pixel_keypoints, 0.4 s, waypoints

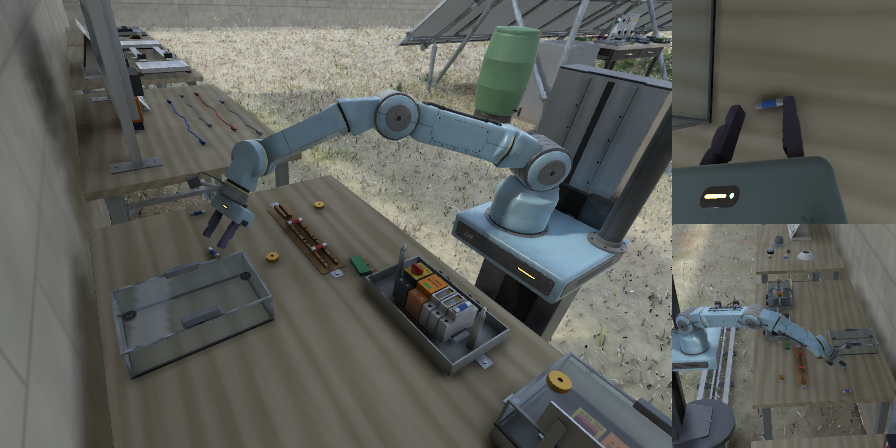R -282 19 808, -50 86 -3, -73 -41 55, 47. Base. Camera 524, 5 -83 -56

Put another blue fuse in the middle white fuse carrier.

R401461511 B500500500
